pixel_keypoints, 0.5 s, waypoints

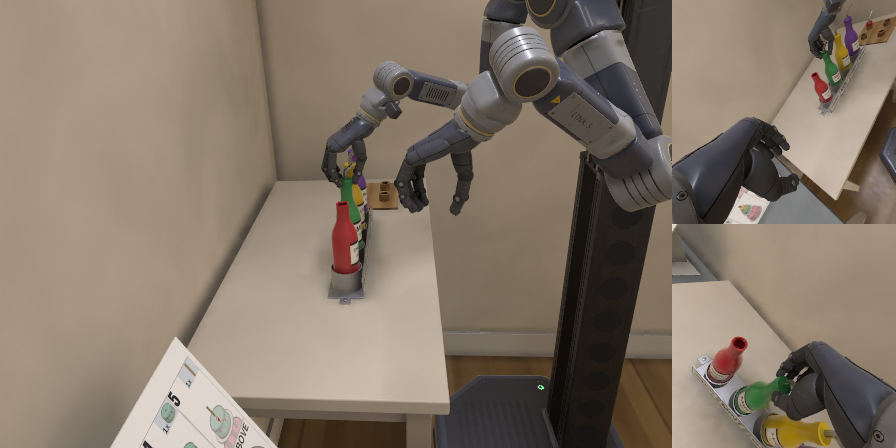R 24 -99 1235, 5 90 44, -98 13 -14, 20, tips 16 30 124, 22 65 126, 3 66 126, -13 58 121, -28 60 109. L 151 -31 816, 7 90 44, 82 20 -54, 37, tips 15 -20 124, 21 -73 126, 4 -73 126, -12 -73 122, -27 -75 109. Base. Camera 675, -7 -90 -44

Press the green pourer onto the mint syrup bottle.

R507356501519431501499435501t500498500i500503500m500502500r500503500l500502500 L602349500619473499581462502t500500500i500499500m500500500r500500500l500500500 B500500500
